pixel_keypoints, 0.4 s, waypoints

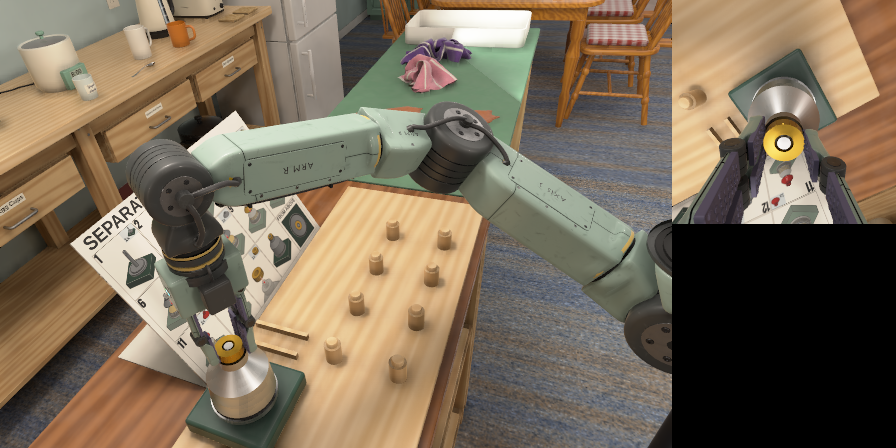R -141 152 625, 9 79 61, -80 42 -42, 34. Base. Camera 648, -9 -79 -61

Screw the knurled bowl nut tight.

R366573500404677473377669527 B500500500
